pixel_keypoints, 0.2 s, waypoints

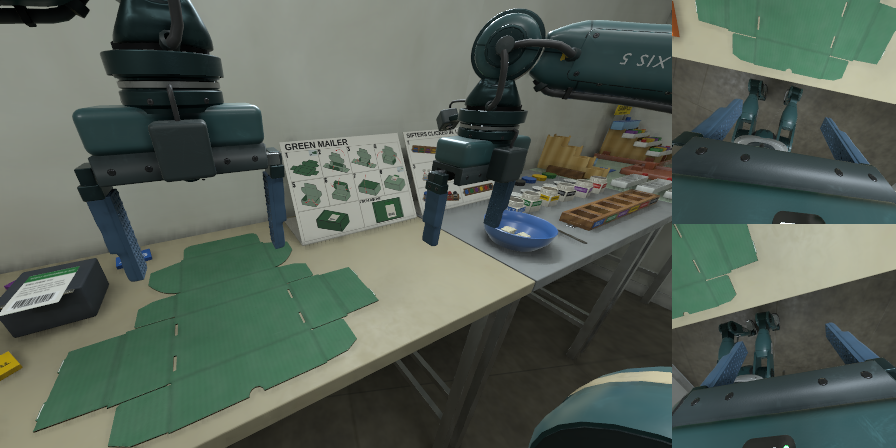R 180 3 374, 0 89 45, 90 -19 38, 110. L -115 22 247, 0 89 45, 90 -19 38, 110. Base. Head -25 27. Camera 399, 0 -89 -45

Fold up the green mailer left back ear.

R647370499 L342324497 B507480504
